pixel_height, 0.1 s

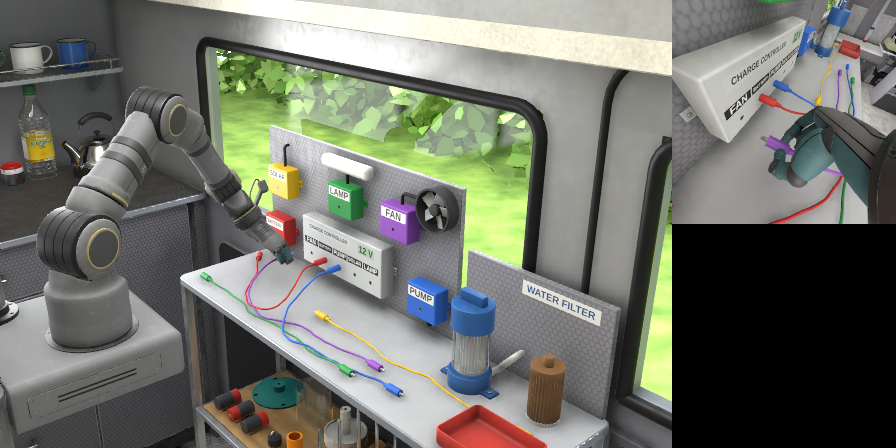R -124 688 1529, 24 87 44, 62 21 -76, 3, tips 14 27 90, 15 48 91, 5 38 53. Base. Camera 747, 0 37 93, 100 1 0

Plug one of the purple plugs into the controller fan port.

R293261053500501500497t502515492i503487491m500500500 B500500500
